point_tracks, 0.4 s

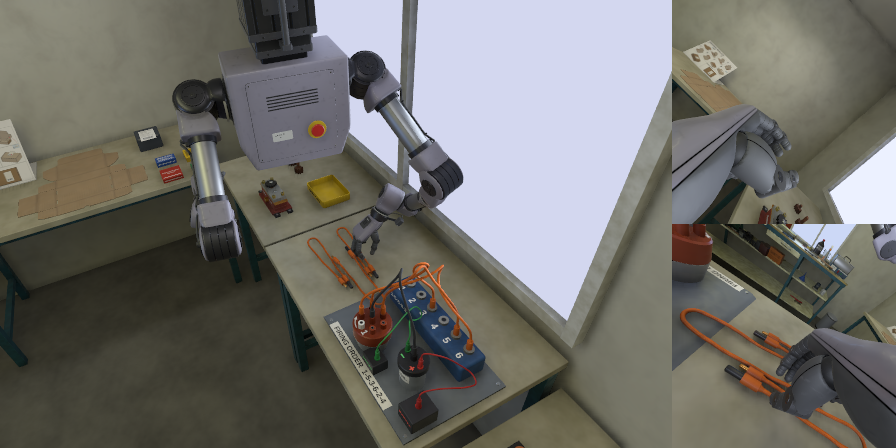R 109 103 1602, 9 80 60, -92 29 -25, 23, tips 15 28 125, 22 66 125, 5 66 126, -11 40 66, -27 38 60. L -404 -176 1548, 47 -53 70, 88 35 -33, 29, tips 14 -25 124, 22 -69 125, 5 -69 125, -11 -40 66, -27 -38 59. Base. Camera 1983, -6 -77 -64
0: (364.2, 225.2, 1.530)
1: (371.6, 250.4, 1.607)
2: (360.4, 254.3, 1.596)
3: (0.015, 0.028, 0.125)
4: (0.022, 0.066, 0.125)
5: (0.005, 0.066, 0.126)
6: (-0.011, 0.040, 0.066)
7: (-0.027, 0.038, 0.060)
10: (191.1, 188.1, 1.464)
11: (221.4, 173.5, 1.540)
12: (210.0, 168.9, 1.556)
13: (0.014, -0.025, 0.124)
14: (0.022, -0.069, 0.125)
15: (0.005, -0.069, 0.125)
16: (-0.011, -0.040, 0.066)
17: (-0.027, -0.038, 0.059)
base: (0.000, 0.000, 0.000)

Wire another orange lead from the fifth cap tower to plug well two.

0: (369.2, 233.1, 1.532)
1: (376.4, 258.5, 1.607)
2: (365.2, 262.3, 1.596)
6: (-0.011, 0.040, 0.065)
10: (191.0, 188.0, 1.463)
11: (221.4, 173.5, 1.540)
12: (210.0, 168.9, 1.556)
13: (0.014, -0.026, 0.124)
16: (-0.012, -0.040, 0.065)
base: (0.000, 0.000, 0.001)
